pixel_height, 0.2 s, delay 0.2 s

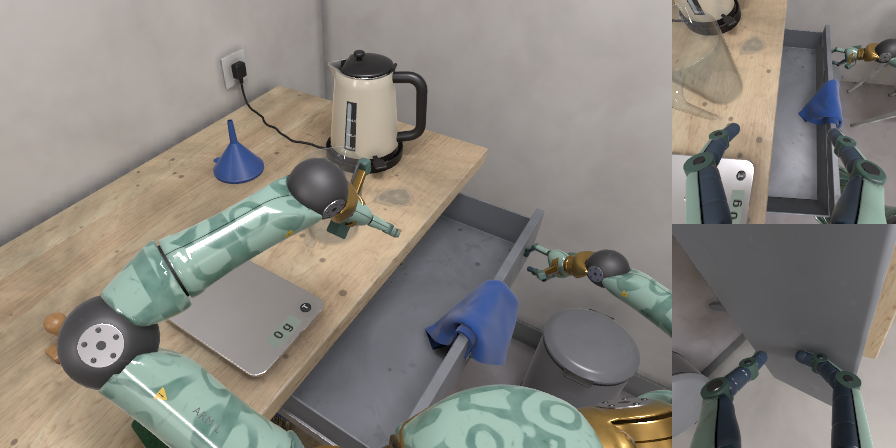R 374 719 699, -44 57 69, -31 -82 48, 21, tips 0 -19 96, 0 13 95. L 33 446 513, 36 76 54, 83 0 -55, 70, tips 0 41 96, 0 -40 97. Camera 783, -2 66 75, 100 3 0

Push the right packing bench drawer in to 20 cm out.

R515255063500500500510t500500500i500509503 L363219346500498500501t500500500i500500500
